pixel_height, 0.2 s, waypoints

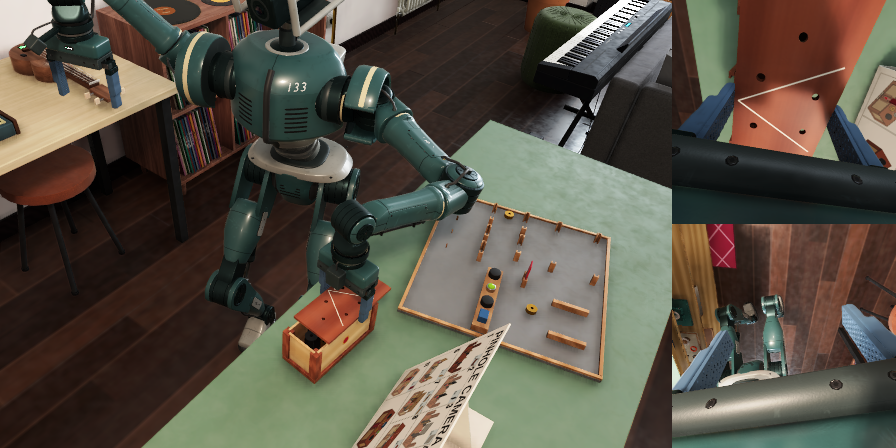R -450 582 1025, 0 100 0, -95 0 31, 110. L 74 846 747, 0 100 1, 75 0 -66, 89. Base. Camera 976, 5 65 76, 100 -7 0

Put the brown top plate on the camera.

R089094395 L333303124500500501490 B500500500
